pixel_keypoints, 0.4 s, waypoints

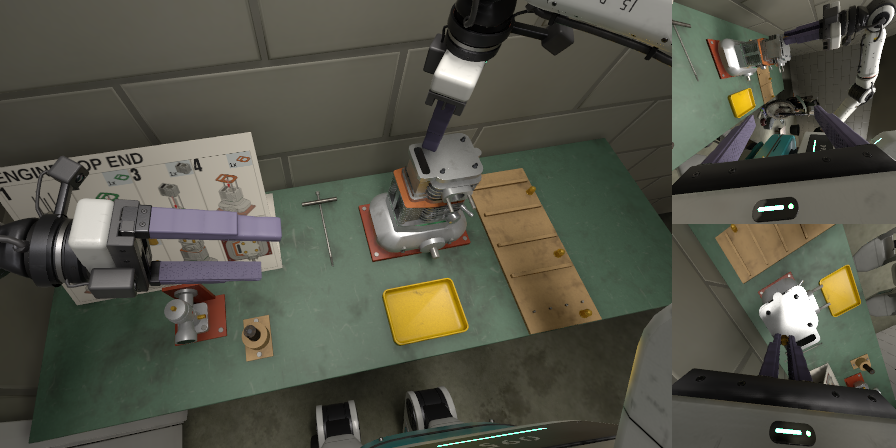R 158 -140 553, -1 44 90, -44 80 -40, 13. L -90 34 398, 93 4 37, 35 -47 -81, 110. Base. Camera 708, 1 -44 -90

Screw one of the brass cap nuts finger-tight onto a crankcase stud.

R620279501600356505591385496 L308540503434503502416570502 B500500500
